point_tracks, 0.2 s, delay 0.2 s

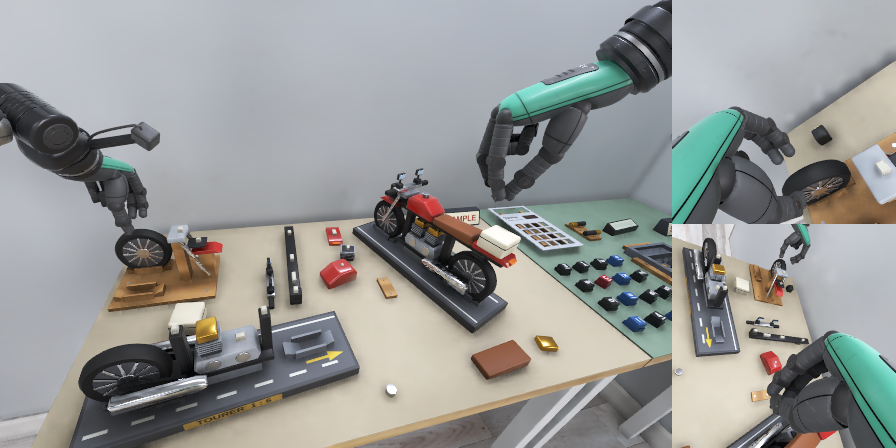R 198 -42 341, -7 84 54, -93 -25 27, 0, tips 16 43 124, 24 53 126, 6 50 125, -10 42 60, -21 40 55. L -358 -9 516, -6 84 54, 26 54 -80, 36, tips 15 -21 124, 24 -72 125, 7 -72 125, -10 -40 66, -21 -39 60. Base. Camera 423, 7 -84 -54
0: (554.0, 71.9, 0.276)
1: (514.5, 189.1, 0.338)
2: (495.8, 185.4, 0.344)
3: (0.016, 0.043, 0.124)
4: (0.024, 0.053, 0.126)
5: (0.006, 0.050, 0.125)
6: (-0.010, 0.042, 0.060)
7: (-0.021, 0.040, 0.055)
10: (106.5, 151.5, 0.451)
11: (126.4, 226.3, 0.494)
12: (135.8, 209.8, 0.539)
13: (0.015, -0.021, 0.124)
14: (0.024, -0.072, 0.125)
15: (0.007, -0.072, 0.125)
16: (-0.010, -0.040, 0.066)
17: (-0.021, -0.039, 0.060)
base: (0.000, 0.000, 0.000)

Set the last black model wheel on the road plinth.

0: (553.5, 72.8, 0.277)
1: (514.3, 189.6, 0.339)
2: (495.6, 185.9, 0.344)
3: (0.016, 0.046, 0.123)
4: (0.024, 0.052, 0.125)
5: (0.006, 0.049, 0.125)
7: (-0.021, 0.040, 0.054)
10: (111.7, 162.3, 0.462)
11: (130.6, 234.6, 0.505)
12: (139.8, 217.7, 0.549)
13: (0.015, -0.022, 0.124)
